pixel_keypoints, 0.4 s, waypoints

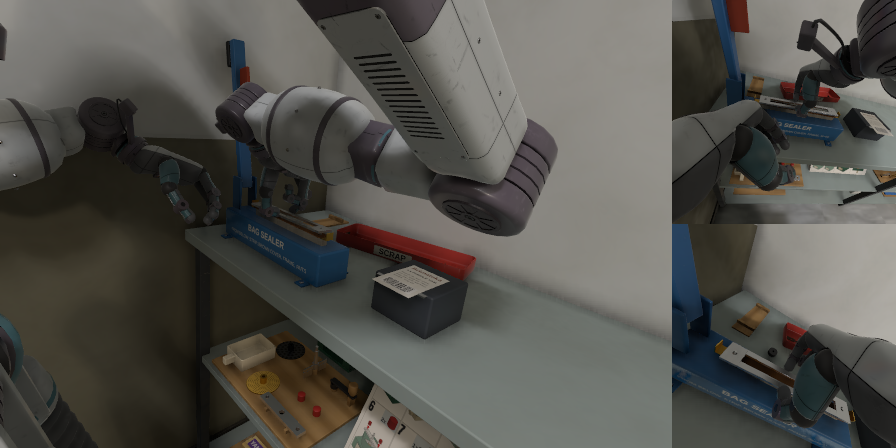R -114 -19 846, -11 94 34, 74 -15 65, 17, tips 24 32 133, 26 82 136, 9 56 79. L -277 -22 764, 46 86 -23, -57 8 -82, 30, tips 21 -33 153, 30 -83 155, 6 -83 155. Base. Camera 334, 10 -95 -29

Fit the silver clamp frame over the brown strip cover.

R453412500442492501455488501t500499500i500501500m500500500 L343410500352483497375482503t500500500i500500500m500500500 B500500500
